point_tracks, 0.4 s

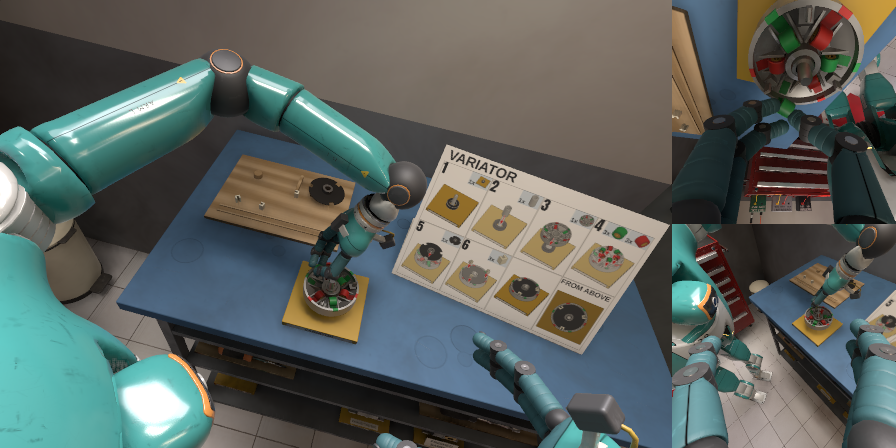R 104 162 355, -63 -21 74, 76 -37 54, 126, tips 0 -75 146, 12 74 147, -12 74 147. L -31 77 703, -56 58 59, 5 74 -67, 2, tips 0 12 145, 12 -11 147, -12 -2 144. Base. Camera 687, 14 -65 -75
0: (587.8, 487.7, 0.266)
1: (392.4, 447.5, 0.316)
2: (485.9, 351.1, 0.394)
3: (0.000, -0.075, 0.146)
4: (0.012, 0.074, 0.147)
5: (-0.012, 0.074, 0.147)
10: (356.4, 227.5, 0.632)
11: (318.5, 268.5, 0.696)
12: (318.3, 259.0, 0.711)
13: (0.000, 0.012, 0.145)
14: (0.012, -0.011, 0.147)
15: (-0.012, -0.002, 0.144)
base: (0.000, 0.000, 0.000)

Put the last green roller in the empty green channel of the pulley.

0: (587.4, 487.2, 0.266)
1: (392.1, 447.1, 0.316)
2: (485.6, 350.8, 0.394)
10: (354.3, 237.5, 0.649)
11: (317.5, 276.7, 0.713)
12: (317.1, 268.1, 0.726)
13: (0.000, 0.006, 0.143)
14: (0.012, 0.000, 0.143)
15: (-0.012, -0.001, 0.144)
